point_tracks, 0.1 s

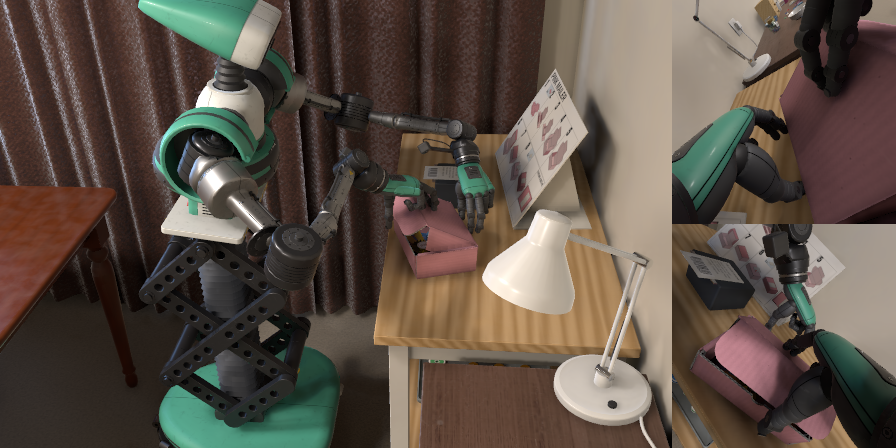R 174 -23 1720, 27 78 57, 90 -41 13, 96, tips 15 -10 124, 24 105 125, 7 103 125, -10 40 66, -21 39 59. L 319 -6 1777, 3 92 38, -19 -37 91, 68, tips 15 -5 124, 24 -88 126, 6 -88 126, -10 -40 66, -21 -39 60. Base. Camera 1798, -5 -85 -52
0: (398.2, 171.1, 1.652)
1: (387.4, 223.3, 1.712)
2: (431.6, 203.1, 1.727)
3: (0.015, -0.010, 0.124)
4: (0.024, 0.105, 0.125)
5: (0.007, 0.103, 0.125)
6: (-0.010, 0.040, 0.066)
7: (-0.021, 0.039, 0.059)
10: (469.0, 173.3, 1.731)
11: (460.9, 214.0, 1.817)
12: (473.8, 227.3, 1.737)
13: (0.015, -0.005, 0.124)
14: (0.024, -0.088, 0.126)
15: (0.006, -0.088, 0.126)
16: (-0.010, -0.040, 0.066)
17: (-0.021, -0.039, 0.060)
base: (0.000, 0.000, 0.000)

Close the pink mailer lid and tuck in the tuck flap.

0: (399.1, 170.3, 1.652)
1: (387.4, 222.5, 1.711)
2: (431.8, 203.0, 1.728)
3: (0.015, -0.008, 0.124)
4: (0.024, 0.102, 0.125)
5: (0.007, 0.102, 0.125)
6: (-0.010, 0.040, 0.065)
7: (-0.021, 0.039, 0.058)
13: (0.016, -0.005, 0.124)
